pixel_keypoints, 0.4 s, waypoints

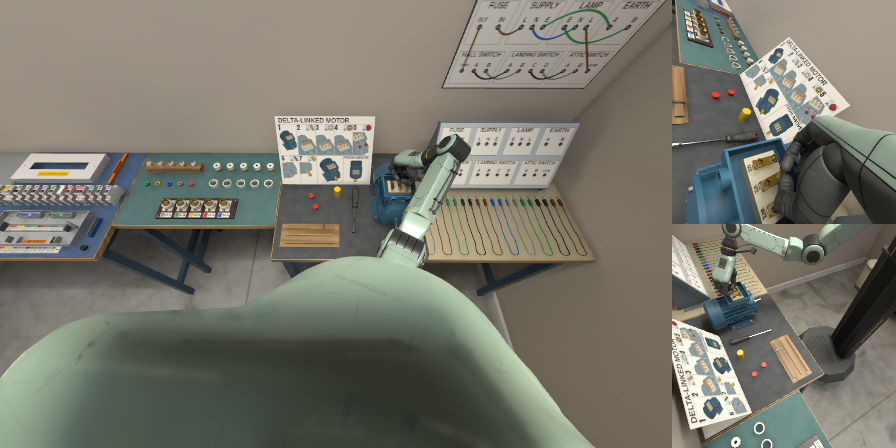R 248 -166 917, 2 50 86, -61 -68 41, 0, tips 19 44 128, 26 67 131, 8 53 91, -14 49 81. Base. Camera 914, 0 -48 -88

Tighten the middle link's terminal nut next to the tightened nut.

R570400499565439497560431502t504495500i498505500m500500500r500500499 B500500500
